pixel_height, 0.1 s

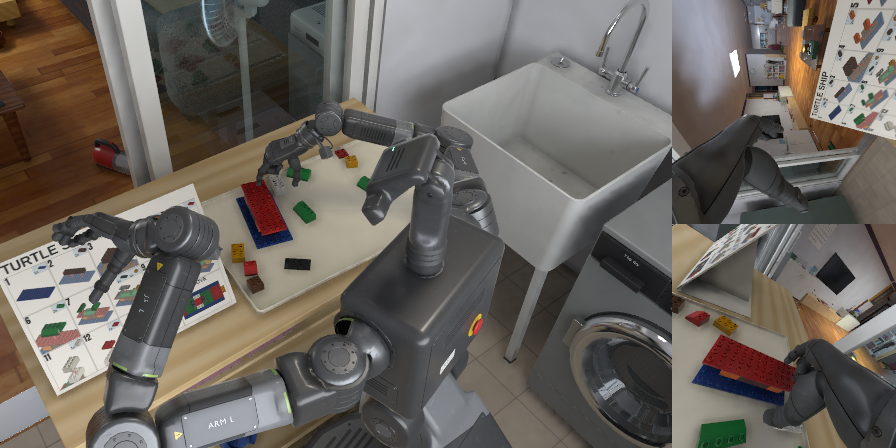R -108 1095 1213, -14 99 -2, -98 -15 -16, 53, tips 15 0 124, 15 92 126, 6 44 75, -10 40 66, -22 39 60. L -372 789 656, -71 63 -33, 52 15 -84, 96, tips 15 12 123, 21 -106 124, 4 -106 125, -13 -107 122, -28 -104 102. Base. Camera 1201, 3 72 70, 100 -4 0

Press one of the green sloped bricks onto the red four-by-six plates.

R287167096500525492498t500501500i499500500m500500500r500500500l500500500 L082266412500500500500 B500500500
